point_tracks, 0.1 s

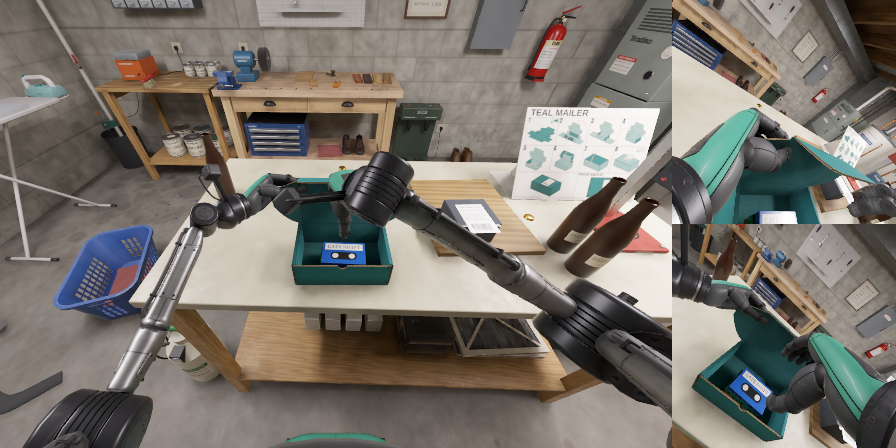R 8 -17 484, -4 54 84, -16 -83 53, 66, tips 15 6 124, 21 88 126, 4 88 126, -12 88 122, -27 87 109. L -82 -85 594, 98 2 20, 14 68 -72, 0, tips 15 -45 123, 20 -57 125, 4 -58 123, -12 -58 121, -27 -58 109. Base. Head 0 42. Camera 1439, 0 -73 -68
0: (343.0, 170.4, 0.383)
1: (343.1, 233.2, 0.461)
2: (335.5, 197.2, 0.507)
3: (0.015, 0.006, 0.124)
4: (0.021, 0.088, 0.126)
5: (0.004, 0.088, 0.126)
6: (-0.012, 0.088, 0.122)
7: (-0.027, 0.087, 0.109)
10: (248.3, 185.1, 0.569)
11: (300.9, 190.0, 0.587)
12: (300.6, 185.2, 0.601)
13: (0.015, -0.045, 0.123)
14: (0.020, -0.057, 0.125)
15: (0.004, -0.058, 0.123)
16: (-0.012, -0.058, 0.121)
17: (-0.027, -0.058, 0.109)
base: (0.000, 0.000, 0.000)
head: (-0.002, 0.733)

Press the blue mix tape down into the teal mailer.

0: (356.6, 180.0, 0.390)
1: (354.2, 236.1, 0.473)
2: (343.0, 210.0, 0.506)
3: (0.015, 0.018, 0.124)
4: (0.021, 0.078, 0.126)
5: (0.004, 0.076, 0.126)
6: (-0.012, 0.076, 0.122)
7: (-0.027, 0.077, 0.110)
10: (248.5, 185.2, 0.568)
11: (301.2, 190.1, 0.586)
12: (300.9, 185.3, 0.601)
13: (0.016, -0.043, 0.123)
14: (0.021, -0.058, 0.125)
15: (0.004, -0.059, 0.123)
16: (-0.012, -0.059, 0.121)
17: (-0.027, -0.060, 0.109)
head: (-0.003, 0.733)
